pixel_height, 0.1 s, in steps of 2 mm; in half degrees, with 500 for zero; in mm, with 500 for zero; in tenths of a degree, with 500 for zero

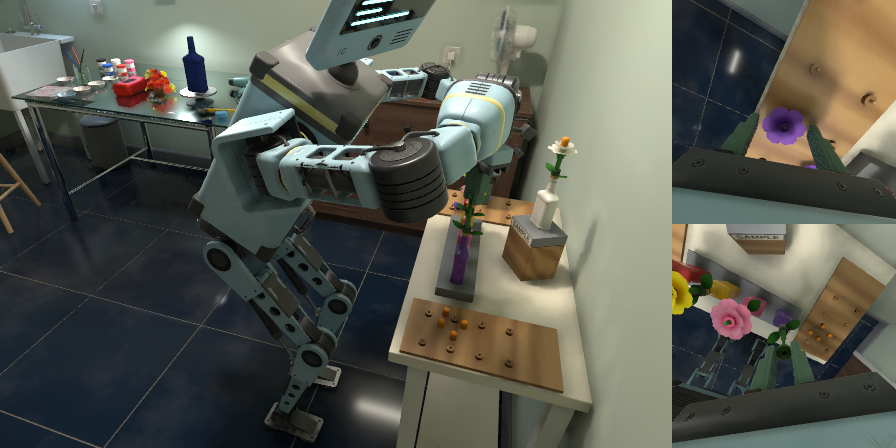R 286 452 804, -1 100 -2, 38 -1 -93, 20. L 451 670 1197, 1 100 0, -7 0 -100, 67. Base. Camera 1479, 0 55 84, 100 -1 0

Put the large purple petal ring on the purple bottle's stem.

R472196511500500500495 L481193404
